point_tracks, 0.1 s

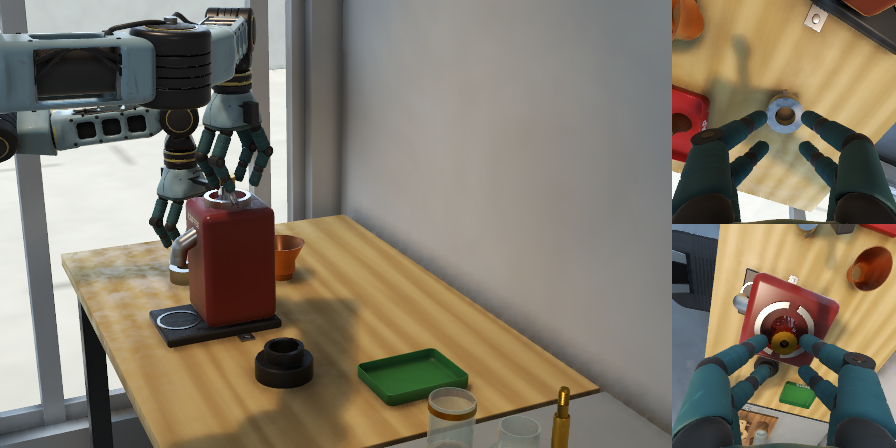R -154 -70 1423, -1 95 32, 70 -23 67, 31, tips 19 -24 131, 19 23 131, -19 23 131, -19 -23 131. L -265 26 1652, -1 95 32, -64 24 -73, 33, tips 19 25 131, 19 -24 131, -19 -24 131, -19 24 131. Base. Camera 642, 1 -95 -33
0: (231.2, 98.6, 1.384)
1: (220.4, 180.2, 1.406)
2: (246.3, 173.8, 1.440)
3: (0.019, -0.024, 0.131)
4: (0.019, 0.023, 0.131)
5: (-0.019, 0.023, 0.131)
6: (-0.019, -0.023, 0.131)
10: (180.9, 171.8, 1.614)
11: (172.6, 241.5, 1.633)
12: (195.4, 233.9, 1.672)
13: (0.019, 0.025, 0.131)
14: (0.019, -0.024, 0.131)
15: (-0.019, -0.024, 0.131)
16: (-0.019, 0.024, 0.131)
base: (0.000, 0.000, 0.000)

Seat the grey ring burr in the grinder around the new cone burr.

0: (231.2, 98.7, 1.385)
1: (223.7, 179.4, 1.411)
2: (243.2, 174.6, 1.436)
3: (0.019, -0.012, 0.131)
4: (0.019, 0.012, 0.131)
5: (-0.019, 0.012, 0.131)
6: (-0.019, -0.012, 0.131)
10: (181.0, 171.8, 1.614)
11: (172.6, 241.5, 1.633)
12: (195.4, 233.9, 1.672)
16: (-0.019, 0.025, 0.131)
base: (0.000, 0.000, 0.001)
